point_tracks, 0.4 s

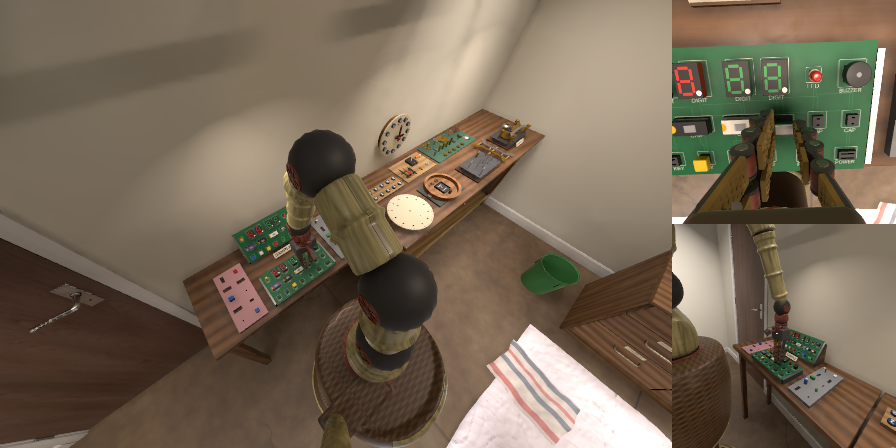R -125 162 982, 0 59 81, 78 -51 37, 20. Base. Camera 959, 0 -59 -81
0: (303.3, 246.3, 0.884)
1: (302.6, 262.6, 0.974)
2: (310.1, 257.5, 0.989)
base: (0.000, 0.000, 0.000)

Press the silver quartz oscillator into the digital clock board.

0: (303.3, 247.2, 0.890)
1: (303.5, 262.7, 0.982)
2: (309.2, 258.8, 0.993)
